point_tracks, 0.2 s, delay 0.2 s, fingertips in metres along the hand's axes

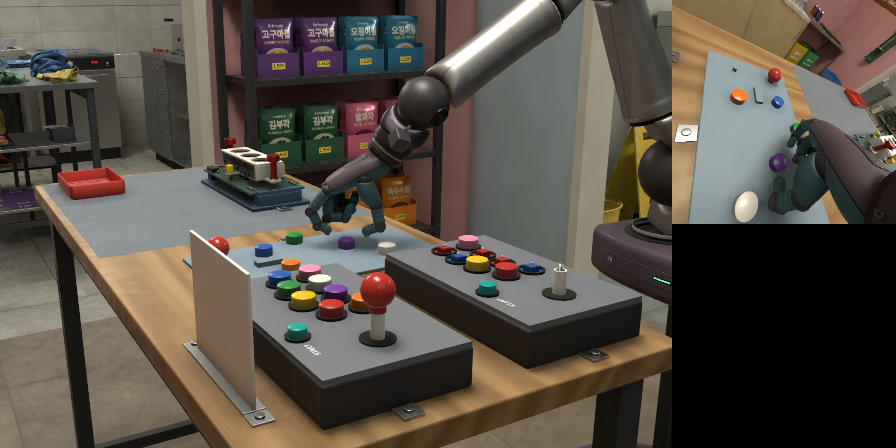R 17 20 1189, 1 96 28, -99 -4 15, 29, tips 16 16 107, 16 78 108, 7 43 74, -10 40 66, -21 39 59. Camera 363, -1 -96 -28
0: (345.7, 160.0, 1.156)
1: (361.8, 236.7, 1.186)
2: (330.3, 235.5, 1.193)
3 thumb: (0.016, 0.016, 0.107)
4 index: (0.016, 0.078, 0.108)
5 middle: (0.007, 0.043, 0.074)
6 ring: (-0.010, 0.040, 0.066)
7 little: (-0.021, 0.039, 0.059)

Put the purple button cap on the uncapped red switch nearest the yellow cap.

0: (345.2, 170.7, 1.162)
1: (357.6, 246.6, 1.192)
2: (333.5, 245.7, 1.198)
3 thumb: (0.017, 0.025, 0.106)
4 index: (0.017, 0.069, 0.106)
5 middle: (0.007, 0.043, 0.073)
6 ring: (-0.010, 0.041, 0.064)
7 little: (-0.021, 0.039, 0.058)
